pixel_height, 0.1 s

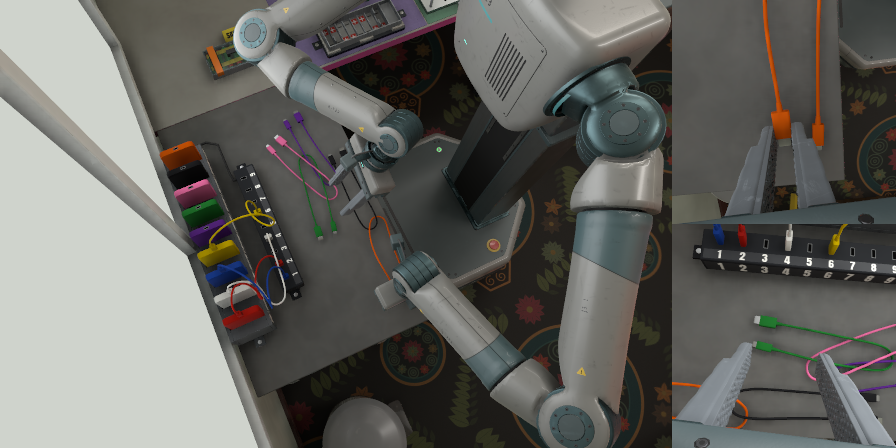R 11 1096 400, -40 91 -14, -33 0 94, 64. L 144 1189 191, -1 100 1, 90 0 44, 16. Base. Camera 1226, 0 96 29, 100 0 0

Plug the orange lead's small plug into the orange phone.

R340195130 L391279089514500507484 B500500500
